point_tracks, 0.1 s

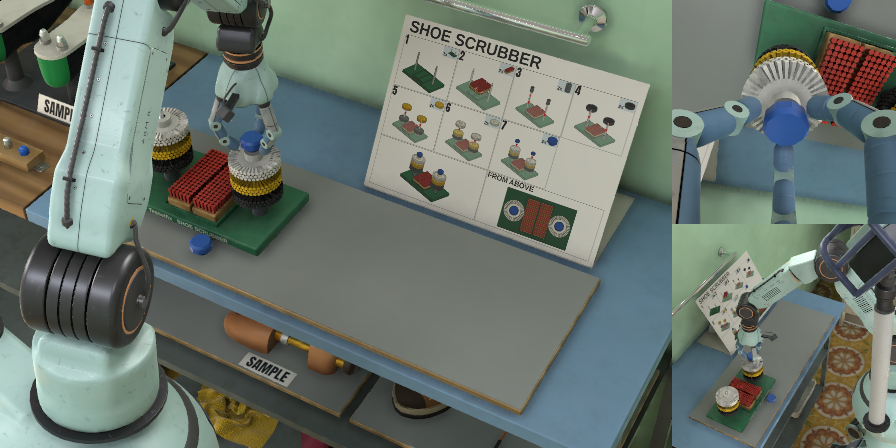R -131 -135 1759, 4 73 68, -69 -48 55, 41, tips 0 -28 147, 25 14 147, -24 14 146. Base. Camera 1274, -4 -74 -68
0: (244.5, 74.6, 1.677)
1: (264.2, 145.8, 1.742)
2: (239.1, 128.9, 1.776)
3: (0.000, -0.028, 0.147)
4: (0.025, 0.014, 0.147)
5: (-0.024, 0.014, 0.146)
base: (0.000, 0.000, 0.000)

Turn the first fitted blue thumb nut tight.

0: (244.8, 74.5, 1.677)
1: (269.6, 140.6, 1.752)
2: (233.5, 134.0, 1.767)
